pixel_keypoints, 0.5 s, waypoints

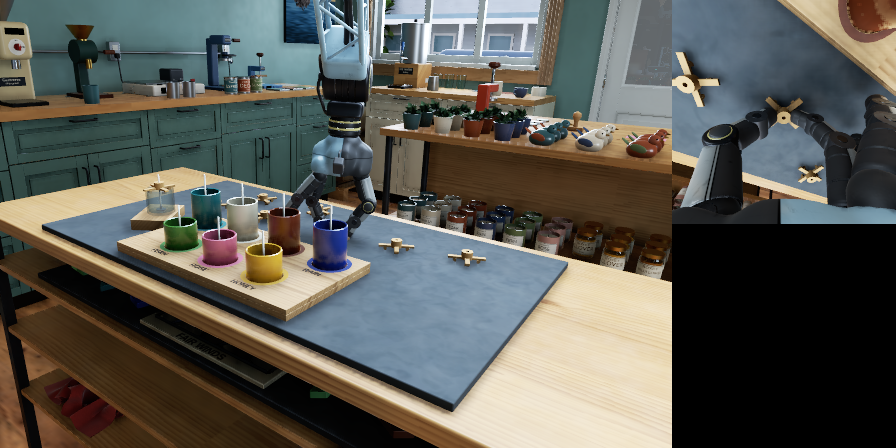R 4 1 1004, -6 94 32, -99 -10 12, 16, tips 0 -21 176, 30 110 169, 0 18 177, -30 110 168. Camera 365, 3 -95 -32

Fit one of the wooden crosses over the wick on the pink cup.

R504372481506465483495464481t500505498i500489507m500492498r500487507
